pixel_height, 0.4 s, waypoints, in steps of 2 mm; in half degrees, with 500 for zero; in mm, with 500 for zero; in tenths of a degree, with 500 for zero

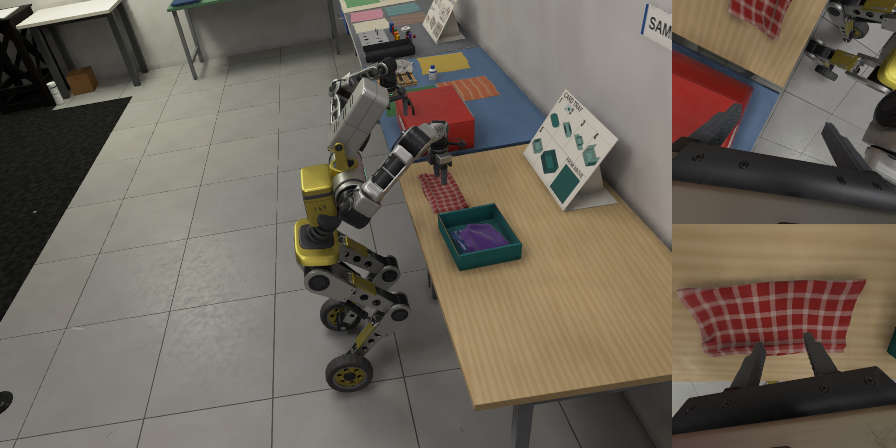R 235 1128 1735, 0 100 0, 29 0 -96, 52. L 82 965 1979, 0 100 0, -95 0 -31, 110. Base. Camera 2006, -9 59 80, 99 15 0

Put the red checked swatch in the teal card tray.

R440174439500520500500 L391116521 B500500500
